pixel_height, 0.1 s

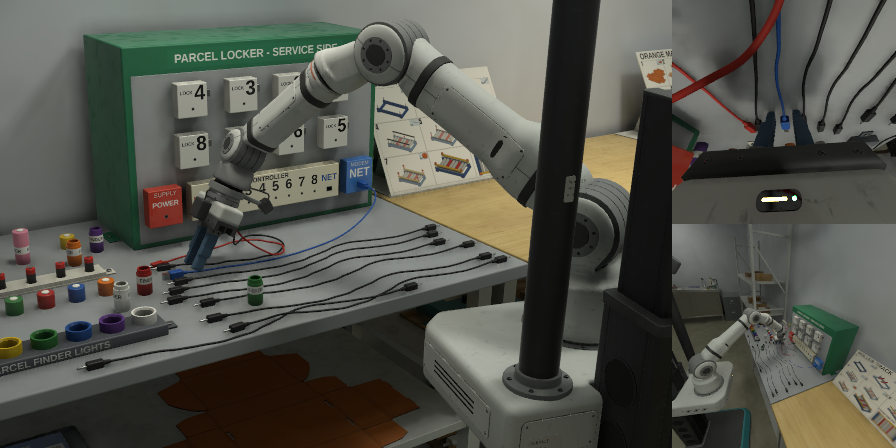R -251 591 1491, -40 88 -25, 53 0 -85, 24. Base. Camera 618, 1 33 95, 100 -2 0

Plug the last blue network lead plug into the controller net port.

R194264018
